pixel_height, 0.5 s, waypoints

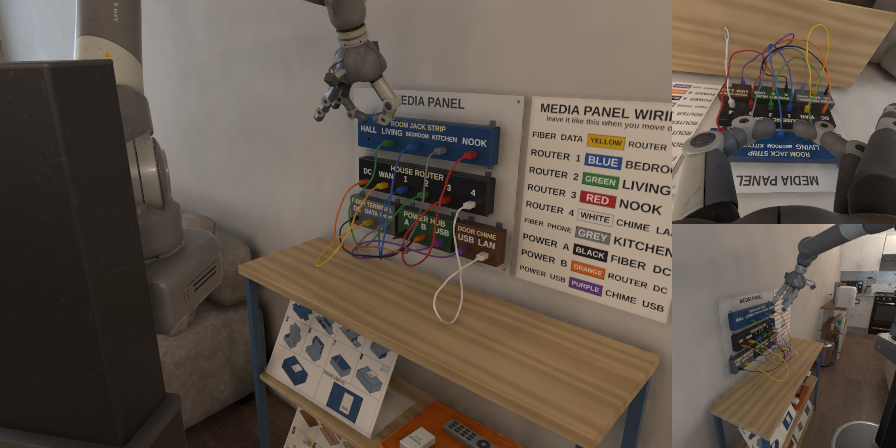R 71 159 1135, 21 93 29, -74 -4 67, 21, tips 0 -23 158, 30 125 157, 0 21 161, -30 125 156. Base. Camera 582, -1 33 95, 100 3 0

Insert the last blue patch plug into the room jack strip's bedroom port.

R358118433499499501500t500500500i500501500m500500500r500500500 B500500500
